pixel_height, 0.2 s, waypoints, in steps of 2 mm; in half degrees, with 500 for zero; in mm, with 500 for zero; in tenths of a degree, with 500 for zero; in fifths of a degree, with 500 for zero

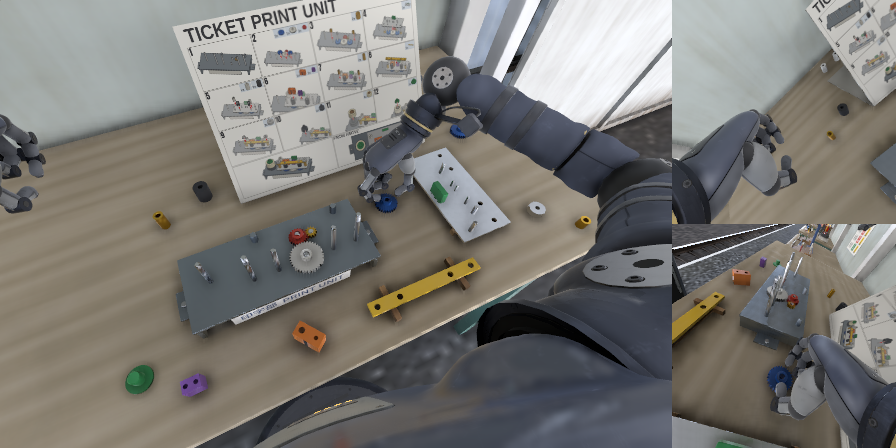R 100 502 375, 9 96 -26, -95 0 -32, 16, tips 17 25 106, 17 69 107, 6 44 74, -10 40 66, -22 39 59. L -368 318 253, 0 100 0, 25 0 -97, 11, tips 18 -29 106, 18 -65 108, 7 -44 74, -10 -40 66, -22 -39 60. Base. Head -25 57. Camera 1370, 0 84 54, 100 0 0

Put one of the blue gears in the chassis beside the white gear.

R386200431499506499501t500500500i500500500m500499500r500500500l500500500 L037187526500500500499t500500500i500500500m500500500r500500499l500500500
